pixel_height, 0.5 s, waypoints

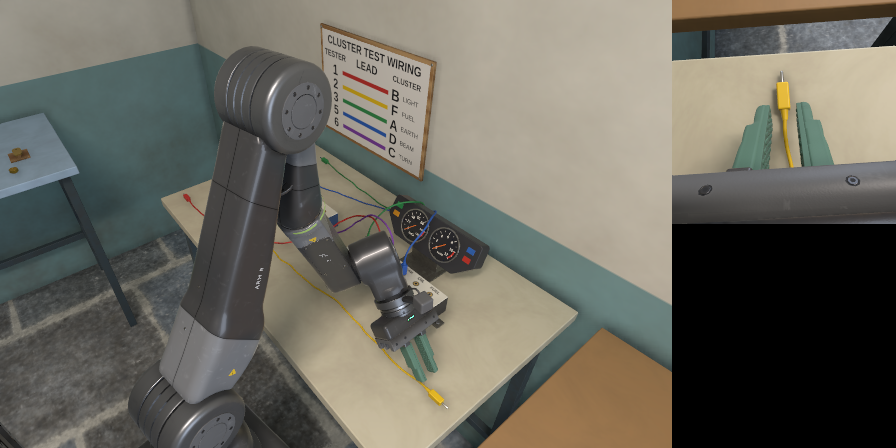R 143 705 467, 38 79 -48, -78 0 -63, 19. Base. Camera 761, -1 62 78, 100 2 0

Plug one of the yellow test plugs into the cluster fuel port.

R434391017500500500500 B500500500
